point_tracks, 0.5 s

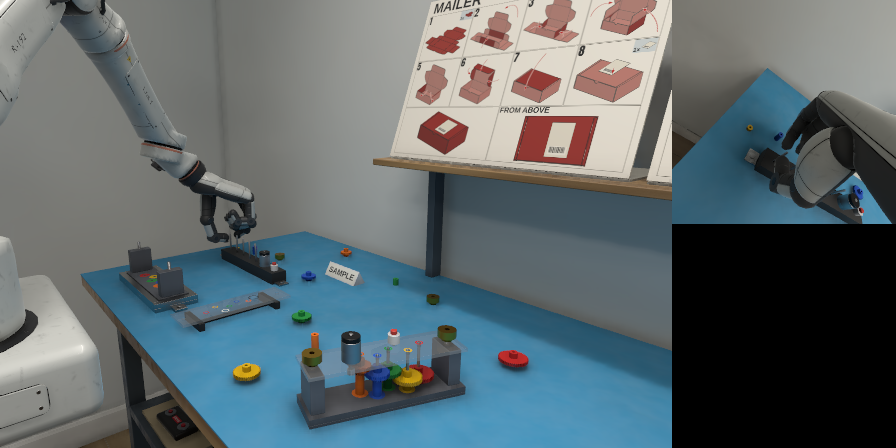R -255 43 1206, 8 95 29, 78 -24 58, 3, tips 24 49 155, 25 85 156, 9 62 106, -14 57 94, -31 55 85. Base. Camera 361, -1 -97 -23
0: (224.5, 193.0, 1.172)
1: (227.5, 241.4, 1.200)
2: (235.9, 239.0, 1.213)
3: (0.024, 0.049, 0.155)
4: (0.025, 0.085, 0.156)
5: (0.009, 0.062, 0.106)
6: (-0.014, 0.057, 0.094)
7: (-0.031, 0.055, 0.085)
base: (0.000, 0.000, 0.000)

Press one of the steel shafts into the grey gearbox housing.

0: (224.1, 192.8, 1.170)
1: (227.0, 241.4, 1.198)
2: (235.6, 238.9, 1.211)
4: (0.026, 0.084, 0.156)
7: (-0.030, 0.055, 0.085)
